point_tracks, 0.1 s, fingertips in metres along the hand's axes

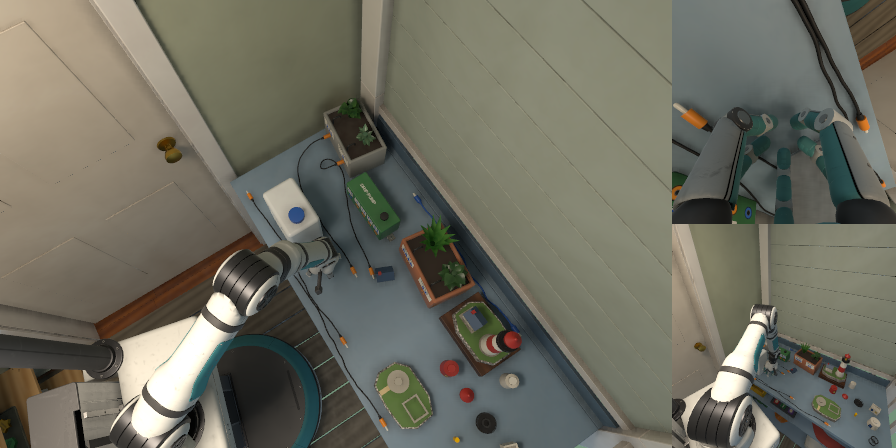R -52 122 1477, -5 18 98, -52 -84 13, 35, tips 0 -25 146, 25 -8 146, 15 21 146, -15 21 146, -24 -8 147. Base. Camera 1474, -4 -32 -95
0: (319.9, 256.2, 1.359)
1: (323.6, 267.4, 1.473)
2: (314.8, 253.0, 1.480)
3 thumb: (0.000, -0.025, 0.146)
4 index: (0.025, -0.008, 0.146)
5 middle: (0.015, 0.021, 0.146)
6 ring: (-0.015, 0.021, 0.146)
7 little: (-0.024, -0.008, 0.147)
base: (0.000, 0.000, 0.000)

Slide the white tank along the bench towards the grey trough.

0: (319.5, 255.5, 1.360)
1: (323.2, 266.7, 1.474)
2: (314.4, 252.3, 1.481)
